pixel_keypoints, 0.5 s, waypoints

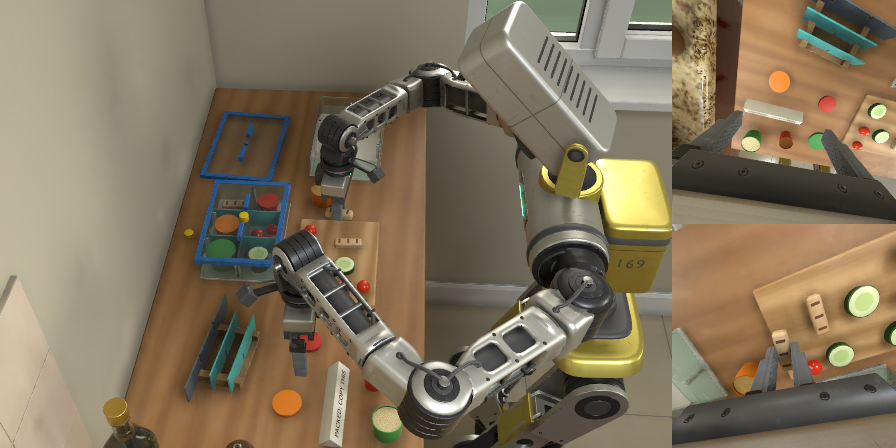R 6 -29 1763, 2 69 72, -21 71 -68, 19. L -52 191 1391, 2 69 72, 7 -72 69, 110. Base. Camera 1305, -2 -69 -72

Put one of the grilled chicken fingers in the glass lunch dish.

R501368516506428511495439517 L464602500 B500500500
